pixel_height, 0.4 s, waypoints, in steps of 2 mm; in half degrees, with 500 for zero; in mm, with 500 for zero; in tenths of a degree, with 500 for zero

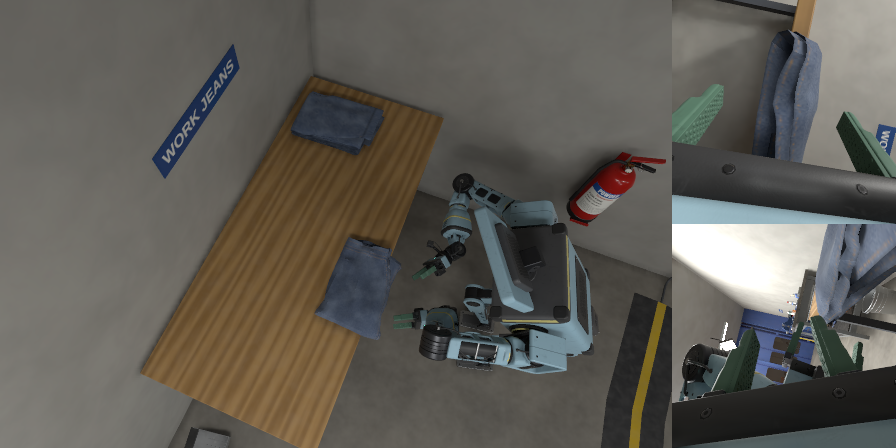R 339 1699 582, -80 -17 -58, -35 91 22, 50. L 248 1775 415, -99 10 -8, -11 -99 4, 110. Base. Camera 2562, 0 90 43, 100 0 0

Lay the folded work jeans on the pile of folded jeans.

R415273398470535467500 L395321394
